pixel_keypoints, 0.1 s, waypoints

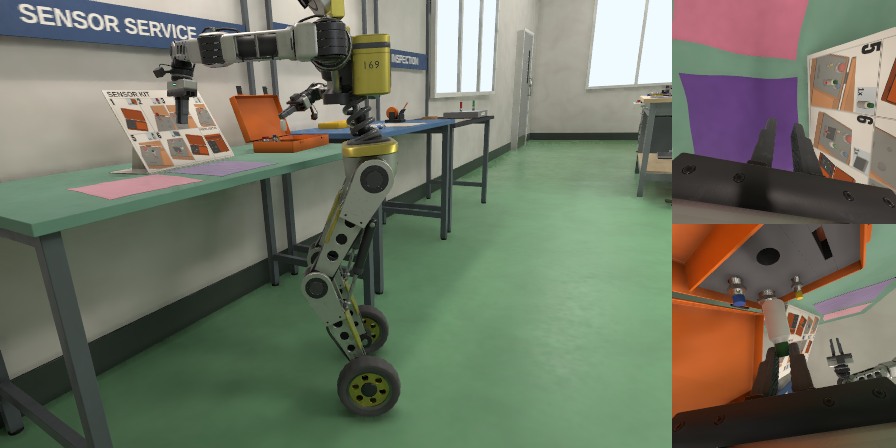R -230 -469 1816, -67 61 -41, 63 18 -76, 14. L -496 -335 1355, -5 99 16, -73 -15 67, 20. Base. Camera 1011, -5 -96 -28

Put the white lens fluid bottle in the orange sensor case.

R467329505447349502449350508 L346286500343344500349344500 B500500500
